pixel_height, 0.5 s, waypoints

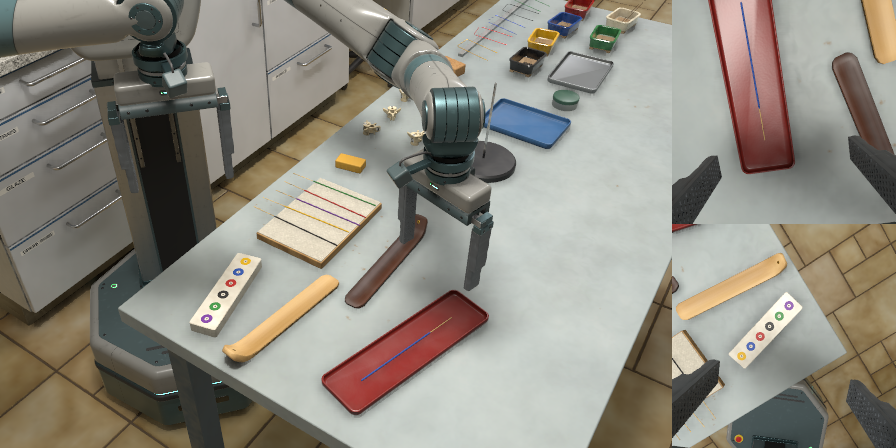R -230 604 829, 0 100 0, -97 0 -26, 128. L 159 734 790, 2 100 1, -64 0 77, 128. Camera 863, 0 65 76, 100 0 0

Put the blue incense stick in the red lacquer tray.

done
